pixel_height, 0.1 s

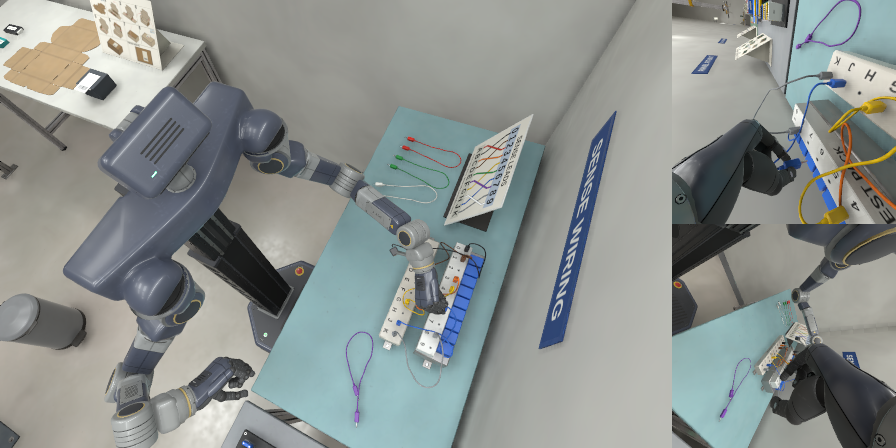R -307 874 39, 55 82 -16, 27 0 96, 14, tips 15 26 124, 15 68 125, 6 43 74, -10 40 66, -22 39 59. L 178 1062 239, 66 68 -32, 44 1 90, 1, tips 17 -34 124, 16 -56 126, 7 -45 63, -10 -43 56, -22 -42 51. Base. Camera 1222, -11 89 44, 99 12 0

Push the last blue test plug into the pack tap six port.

R245382347500500500499t500500500i500500500m500500500r500500500l500500500 L441308145500500499499t502484494i503516493m500500500r500500500l501500500 B500500500
